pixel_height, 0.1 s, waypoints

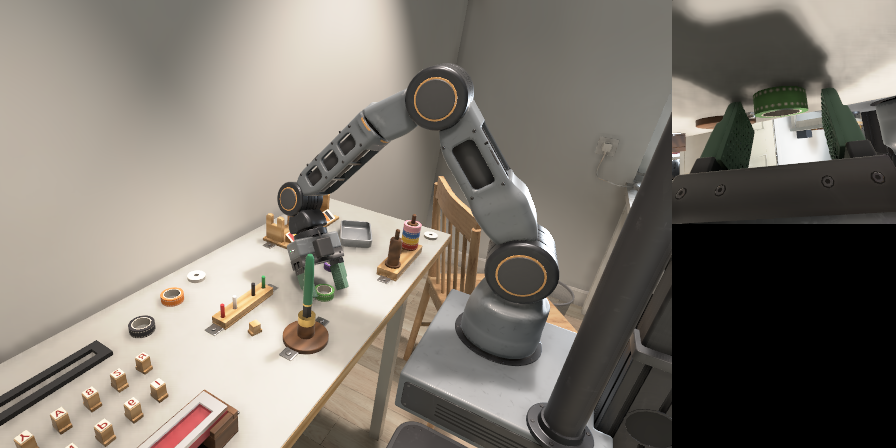R 15 472 677, 34 77 -54, 84 0 54, 62. Base. Camera 494, 3 44 90, 100 -7 0

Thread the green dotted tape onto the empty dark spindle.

R325286023500500501495 B500500500
